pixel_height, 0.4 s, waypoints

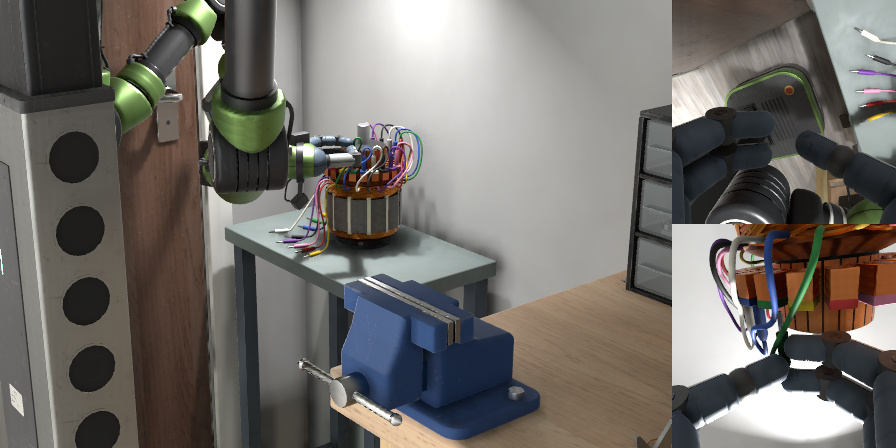R 27 485 1849, 77 1 63, -63 -1 77, 0, tips 0 -6 128, 12 9 133, -12 5 130. L -179 463 1877, -19 98 -4, 97 19 13, 13, tips 0 16 130, 12 -14 131, -12 -14 131. Base. Camera 672, 0 32 95, 100 1 0

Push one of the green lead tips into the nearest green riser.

R353153177500499499500t500516487i500483488m500487491 L233133209500500500501t500500500i500500500m500500500 B500500500
